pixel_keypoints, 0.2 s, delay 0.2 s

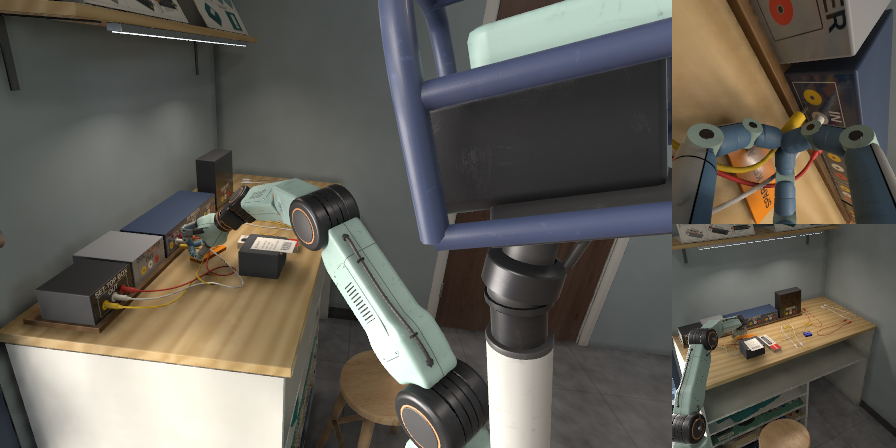R -414 65 1127, -75 46 48, -17 -83 53, 1, tips 0 -10 133, 5 3 131, -8 6 134. Base. Camera 569, 7 -92 -39

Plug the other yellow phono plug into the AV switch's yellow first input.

R374501500350534502350529498t500511492i490494492m514491488
